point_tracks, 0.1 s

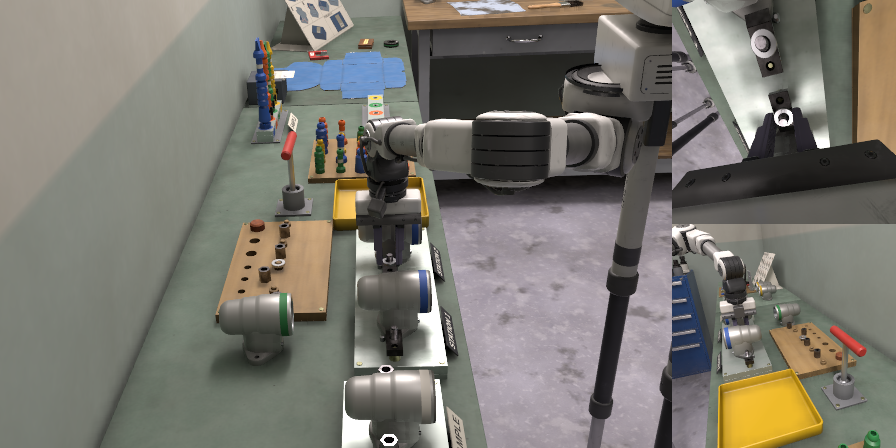R 95 58 1348, 5 90 43, -100 3 6, 23. Base. Camera 746, -5 -88 -46
0: (386.9, 193.8, 1.297)
1: (400.4, 255.3, 1.347)
2: (376.1, 255.9, 1.350)
base: (0.000, 0.000, 0.000)

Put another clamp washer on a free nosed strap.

0: (386.9, 194.1, 1.297)
1: (393.9, 255.7, 1.348)
2: (382.6, 256.0, 1.349)
